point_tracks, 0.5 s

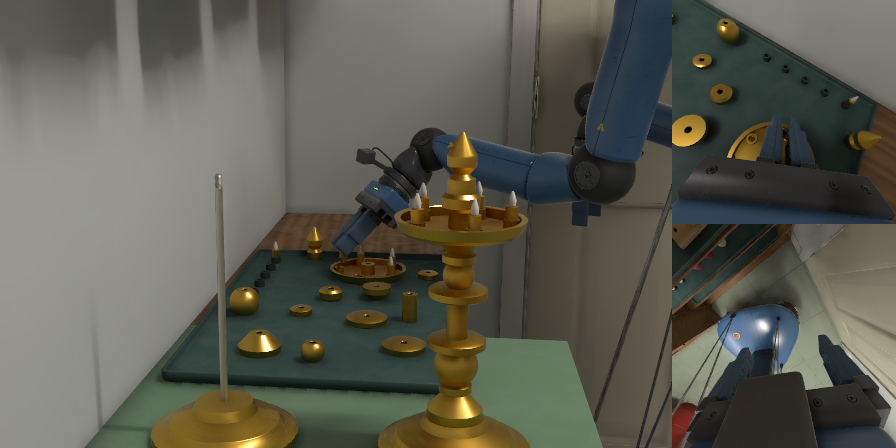R 495 -19 1834, 0 98 22, 49 -19 85, 94. L 12 35 1590, -68 73 -5, -31 -22 93, 11. Base. Camera 1230, 0 -98 -22
0: (589.7, 153.3, 1.808)
1: (578.2, 219.1, 1.786)
2: (593.4, 208.4, 1.882)
10: (389.7, 192.1, 1.597)
11: (339.4, 241.2, 1.605)
12: (345.1, 245.5, 1.576)
base: (0.000, 0.000, 0.000)

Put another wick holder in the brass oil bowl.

0: (589.6, 153.2, 1.808)
1: (578.0, 219.0, 1.786)
2: (593.2, 208.4, 1.883)
10: (407.7, 190.5, 1.621)
11: (359.4, 239.8, 1.624)
12: (363.2, 242.5, 1.606)
